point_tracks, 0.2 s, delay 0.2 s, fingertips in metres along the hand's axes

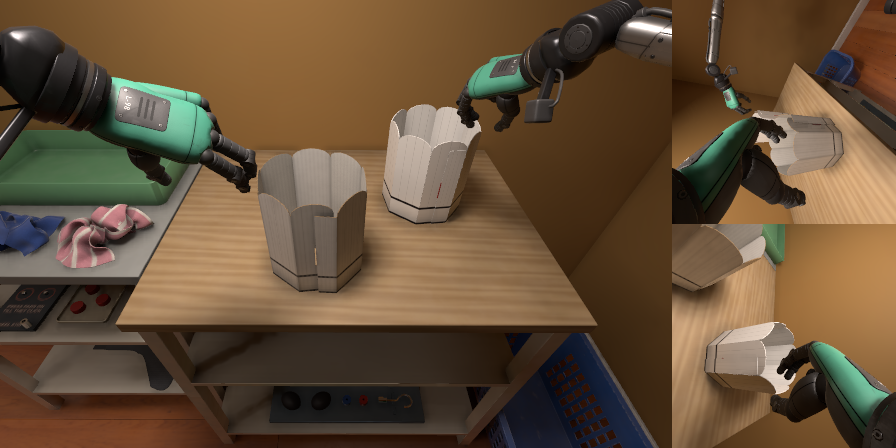R 265 -181 587, 31 34 89, -80 -41 44, 31, tips 15 24 124, 24 70 125, 6 70 126, -10 40 66, -22 39 59. L -162 -56 406, -4 29 96, -100 -1 -4, 83, tips 15 3 124, 24 -95 125, 7 -96 125, -10 -40 66, -22 -39 59. Base. Head 0 36. Camera 1318, 0 -74 -67
0: (491.9, 70.1, 0.481)
1: (499.3, 124.9, 0.576)
2: (470.5, 117.0, 0.598)
3 thumb: (0.015, 0.024, 0.124)
4 index: (0.024, 0.070, 0.125)
5 middle: (0.006, 0.070, 0.126)
6 ring: (-0.010, 0.040, 0.066)
7 little: (-0.022, 0.039, 0.059)
10: (155.8, 120.6, 0.291)
11: (160.2, 177.0, 0.404)
12: (245.3, 178.1, 0.408)
13 thumb: (0.015, 0.003, 0.124)
14 index: (0.024, -0.095, 0.125)
15 middle: (0.007, -0.096, 0.125)
16 ring: (-0.010, -0.040, 0.066)
17 little: (-0.022, -0.039, 0.059)
base: (0.000, 0.000, 0.000)
head: (-0.001, 0.628)

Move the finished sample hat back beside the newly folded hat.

0: (479.3, 76.9, 0.506)
1: (490.6, 128.5, 0.599)
2: (463.5, 120.7, 0.623)
5 middle: (0.006, 0.069, 0.126)
7 little: (-0.022, 0.039, 0.060)
10: (155.3, 120.6, 0.291)
11: (160.0, 177.1, 0.404)
12: (245.0, 178.1, 0.408)
13 thumb: (0.015, 0.002, 0.124)
15 middle: (0.007, -0.095, 0.125)
16 ring: (-0.010, -0.041, 0.066)
